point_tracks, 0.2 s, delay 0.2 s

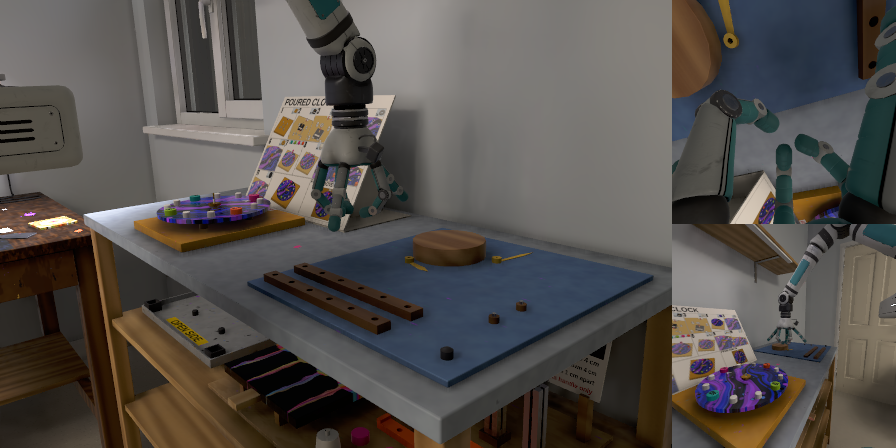R 29 -14 955, 4 97 25, -83 -11 54, 24, tips 0 -22 133, 112 -37 129, 12 16 133, -11 16 133, -113 -37 129. Base. Camera 295, -4 -97 -24
0: (349.9, 143.6, 0.925)
1: (363.4, 215.9, 0.943)
2: (341.2, 213.3, 0.967)
3: (0.000, -0.022, 0.133)
4: (0.112, -0.037, 0.129)
5: (0.012, 0.016, 0.133)
6: (-0.011, 0.016, 0.133)
7: (-0.113, -0.037, 0.129)
base: (0.000, 0.000, 0.000)

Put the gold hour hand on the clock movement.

0: (388.0, 146.6, 0.891)
1: (401.3, 221.4, 0.909)
2: (377.9, 218.8, 0.933)
3: (0.000, -0.020, 0.133)
4: (0.113, -0.037, 0.129)
6: (-0.011, 0.016, 0.132)
7: (-0.112, -0.037, 0.129)
